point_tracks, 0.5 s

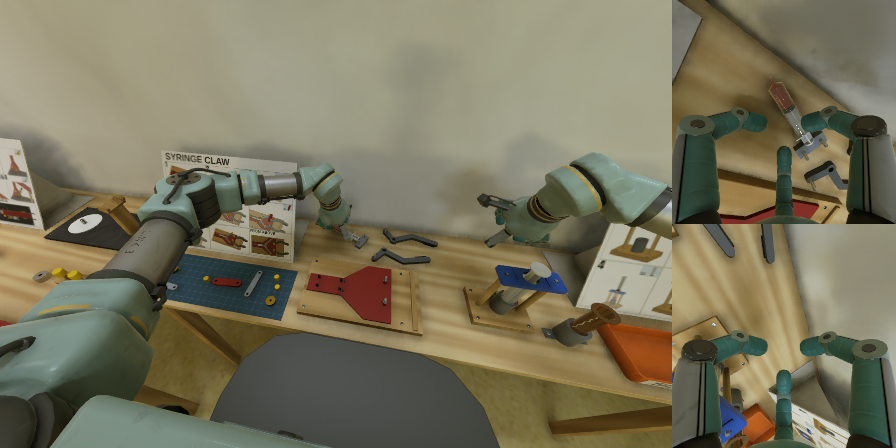R 409 24 556, 16 34 93, 83 -55 6, 40, tips 0 -28 133, 24 14 132, -24 14 132. L 13 15 749, 18 49 85, 56 -76 33, 41, tips 0 29 133, 25 -14 132, -25 -14 132. Base. Camera 581, 0 -71 -71
0: (532.8, 214.2, 0.445)
1: (491.5, 239.3, 0.554)
2: (510.8, 225.9, 0.557)
3: (0.000, -0.028, 0.133)
4: (0.024, 0.014, 0.132)
5: (-0.024, 0.014, 0.132)
10: (332.1, 207.3, 0.646)
11: (343.9, 220.4, 0.758)
12: (333.7, 234.5, 0.739)
13: (0.000, 0.029, 0.133)
14: (0.025, -0.014, 0.132)
15: (-0.025, -0.014, 0.132)
base: (0.000, 0.000, 0.000)

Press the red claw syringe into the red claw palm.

0: (532.7, 214.1, 0.445)
1: (491.4, 239.3, 0.554)
2: (510.8, 225.9, 0.558)
3: (0.000, -0.029, 0.133)
10: (333.8, 209.1, 0.653)
11: (346.0, 221.4, 0.764)
12: (335.9, 235.5, 0.746)
